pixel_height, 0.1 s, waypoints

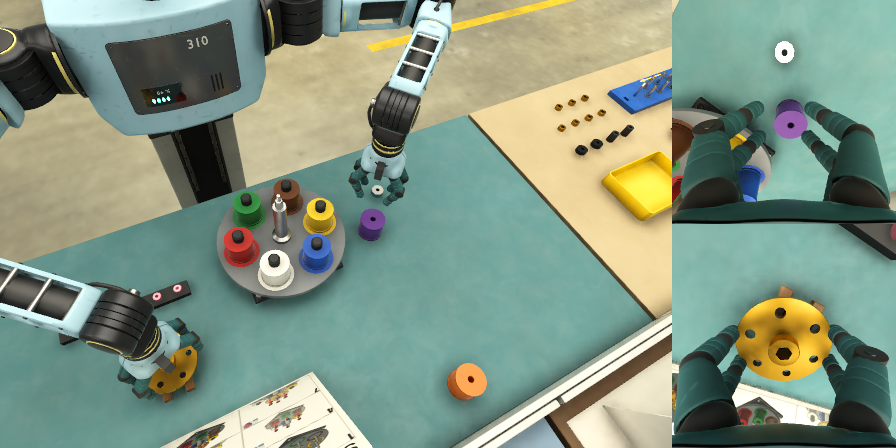R -245 739 167, 0 100 0, 62 0 78, 89, tips 19 -53 131, 19 52 132, -19 52 132, -19 -51 133. L 133 677 517, 0 100 0, 95 0 -30, 41, tips 19 29 131, 19 -29 131, -19 -29 131, -19 29 131. Base. Camera 783, 6 84 53, 100 -7 0

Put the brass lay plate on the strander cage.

R163358063499500500486t499525501i500462498m500463498r500536498 L381184057500452500499t500500500i500500500m500500500r500500500 B500499500
